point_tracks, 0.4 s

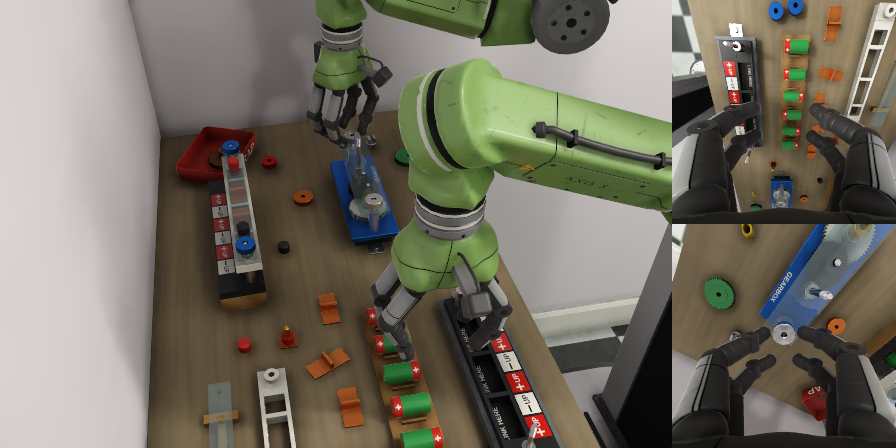R 13 -151 1073, 3 75 66, -67 50 -54, 29, tips 18 -22 147, 18 23 147, -18 18 145, -18 -18 146. L 102 108 681, 3 75 66, -98 14 -11, 55, tips 18 36 146, 18 -36 146, -18 -36 147, -18 36 146. Base. Camera 683, -3 -75 -66
0: (341.6, 60.1, 0.994)
1: (353.1, 122.2, 1.087)
2: (332.6, 135.1, 1.060)
3: (0.018, -0.022, 0.147)
4: (0.018, 0.023, 0.147)
5: (-0.018, 0.018, 0.145)
6: (-0.018, -0.018, 0.146)
10: (444.6, 242.6, 0.602)
11: (399.7, 335.2, 0.677)
12: (471.7, 323.7, 0.685)
13: (0.018, 0.036, 0.146)
14: (0.018, -0.036, 0.146)
15: (-0.018, -0.036, 0.147)
16: (-0.018, 0.036, 0.146)
base: (0.000, 0.000, 0.000)

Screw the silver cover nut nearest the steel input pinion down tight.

0: (337.8, 63.2, 0.986)
1: (341.0, 123.7, 1.083)
2: (338.8, 140.7, 1.047)
4: (0.018, 0.023, 0.146)
5: (-0.018, 0.022, 0.146)
6: (-0.018, -0.022, 0.147)
10: (444.7, 242.7, 0.602)
11: (399.5, 335.3, 0.677)
12: (472.0, 323.7, 0.685)
13: (0.018, 0.035, 0.146)
